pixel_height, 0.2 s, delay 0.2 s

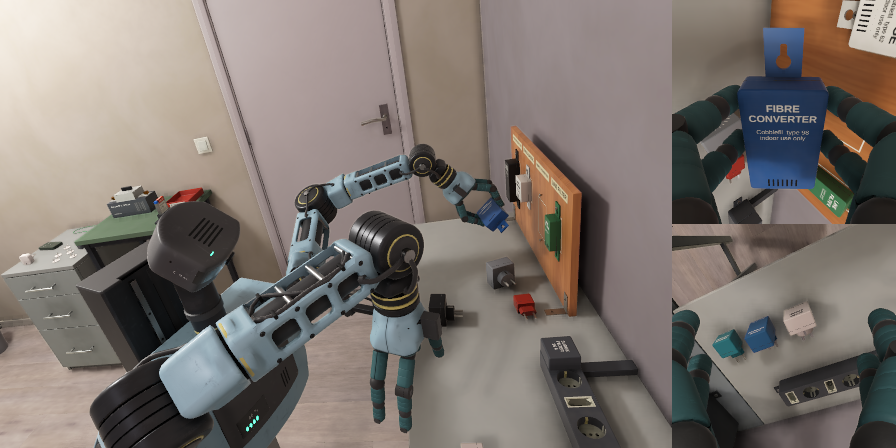R 5 463 428, 0 100 0, 51 0 86, 112, tips 19 -66 131, 19 66 131, -19 66 131, -19 -66 131. L 291 517 989, 67 74 -9, 74 -67 0, 49, tips 19 32 130, 19 -33 131, -19 -33 131, -19 32 131. Base. Camera 688, -9 43 90, 98 21 0

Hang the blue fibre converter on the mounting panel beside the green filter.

R410378226500500500500 L494207175539537468485t500469489i500548477m500547477r500454478 B500500500
